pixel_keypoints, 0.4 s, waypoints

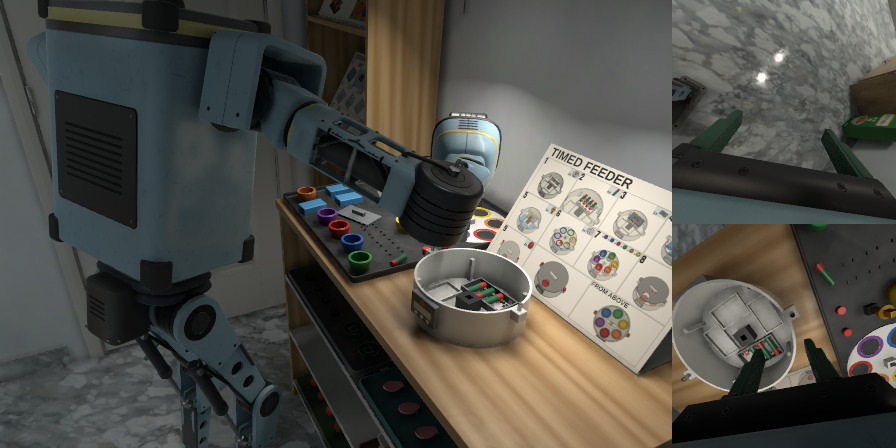R 247 9 1058, 1 89 46, -20 -45 87, 55. L -593 350 1471, -49 87 0, -87 -49 7, 110. Base. Camera 1454, -1 -88 -47

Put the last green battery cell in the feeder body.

R610422517620512520591491512 L315625500 B500500500
